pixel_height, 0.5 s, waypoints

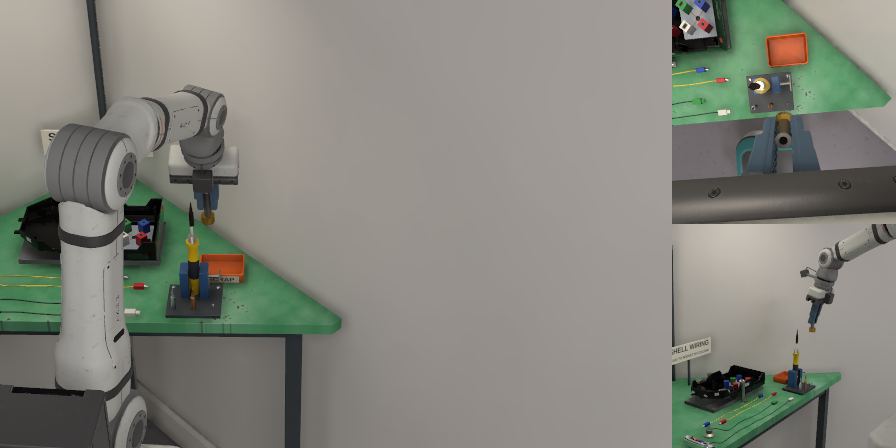R -180 1155 1524, 0 97 25, 100 0 1, 12. Camera 1409, 2 62 79, 100 -3 0

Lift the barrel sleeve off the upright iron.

R211268105500500500488
